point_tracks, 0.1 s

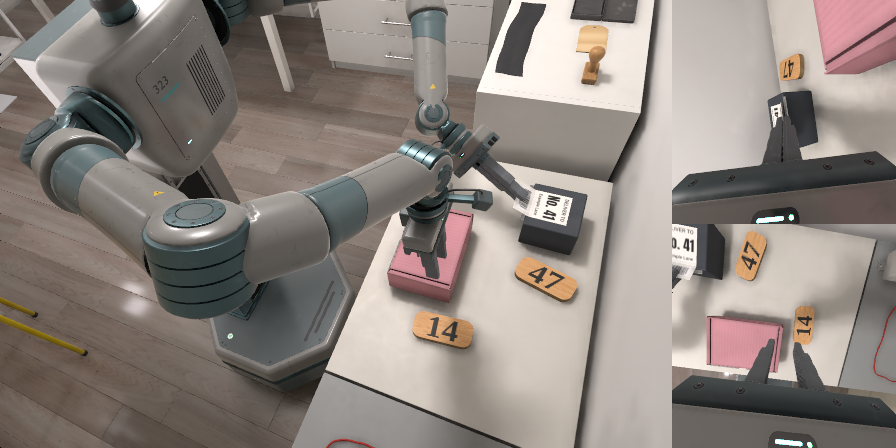R 187 72 850, 25 58 77, -40 79 -46, 35. L 403 -64 999, 73 68 -9, -25 39 89, 0. Base. Camera 930, -17 -56 -81
0: (429.3, 224.0, 0.757)
1: (439.5, 249.3, 0.863)
2: (430.8, 273.7, 0.837)
10: (477.3, 157.6, 1.010)
11: (516.0, 196.0, 1.008)
12: (521.6, 191.9, 0.990)
base: (0.000, 0.000, 0.000)

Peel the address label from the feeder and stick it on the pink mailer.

0: (429.2, 224.1, 0.757)
1: (439.4, 249.3, 0.863)
2: (430.8, 273.7, 0.838)
10: (478.2, 156.6, 1.005)
11: (517.1, 195.1, 1.003)
12: (522.7, 191.1, 0.985)
